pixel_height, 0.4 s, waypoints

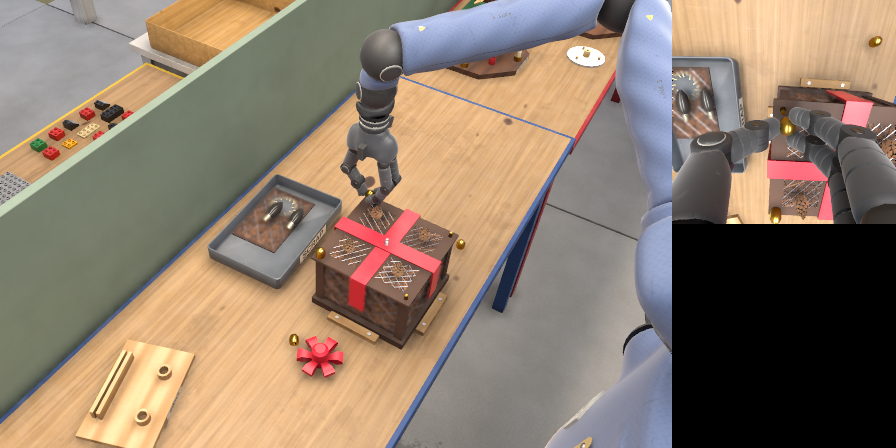R 93 970 1042, 0 100 -1, 85 0 -53, 7, tips 0 -15 176, 15 15 177, -15 14 177. Base. Camera 1161, 2 72 70, 100 -2 0

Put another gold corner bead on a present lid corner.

R368188190500500500493t500509496i500493498m500493497 B500500500
